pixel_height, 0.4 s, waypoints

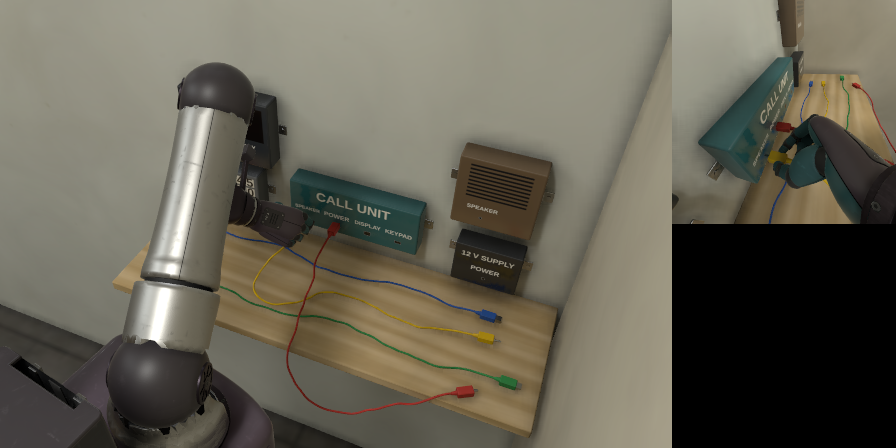R -66 888 974, 26 75 61, 91 2 -41, 4, tips 15 34 124, 15 61 125, 7 45 64, -10 43 57, -22 41 52. Base. Camera 990, 1 67 74, 100 -1 0

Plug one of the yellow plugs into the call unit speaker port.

R301219101501502502497t504526489i505473487m500500500r500500499l501500500 B500499500
